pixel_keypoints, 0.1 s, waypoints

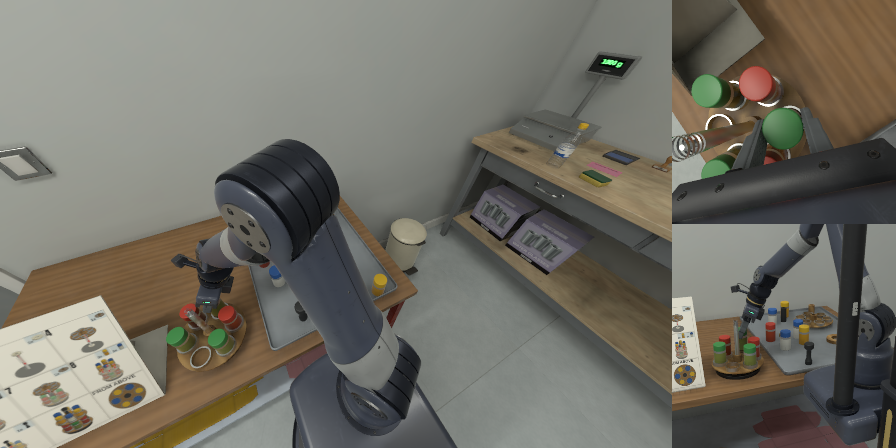R -349 210 624, -42 66 62, -11 -71 69, 41. Base. Camera 708, 0 -70 -71

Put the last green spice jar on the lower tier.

R379579505372626510378599500 B500501500
